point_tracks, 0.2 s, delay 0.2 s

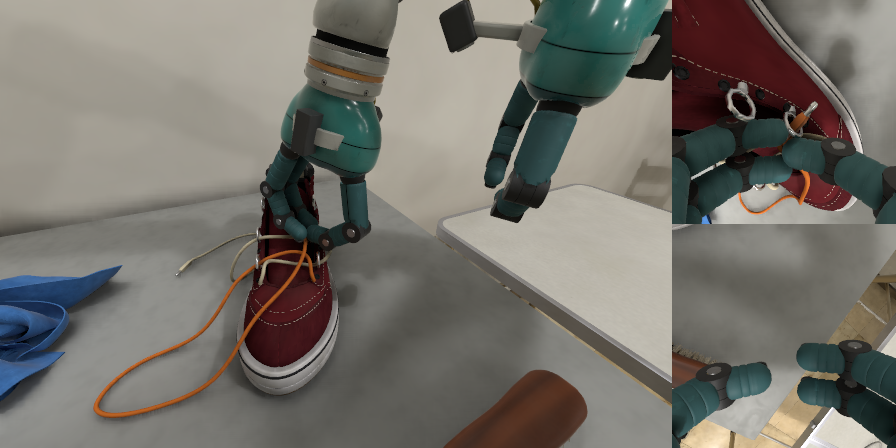R 141 -22 251, -2 75 67, 44 -59 68, 14, tips 0 -16 129, 12 15 130, -12 15 131. L -31 13 310, -24 80 55, 79 49 -37, 0, tips 0 8 130, 12 -6 131, -12 -2 130. Base. Head -12 30. Camera 1059, 0 -86 -50
0: (584.8, 30.1, 0.171)
1: (500.4, 208.6, 0.239)
2: (502.9, 187.2, 0.262)
3: (0.000, -0.016, 0.129)
4: (0.012, 0.015, 0.130)
5: (-0.012, 0.015, 0.131)
10: (332.4, 122.5, 0.244)
11: (313.2, 240.5, 0.307)
12: (298.7, 231.0, 0.314)
13: (0.000, 0.008, 0.130)
14: (0.012, -0.006, 0.131)
15: (-0.012, -0.002, 0.130)
base: (0.000, 0.000, 0.000)
head: (-0.209, 0.526)

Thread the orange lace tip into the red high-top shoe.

3: (0.000, -0.015, 0.129)
5: (-0.012, 0.015, 0.130)
10: (332.5, 122.6, 0.244)
11: (317.9, 243.6, 0.305)
12: (294.4, 228.1, 0.316)
13: (0.000, 0.015, 0.130)
14: (0.012, -0.014, 0.130)
15: (-0.012, -0.014, 0.131)
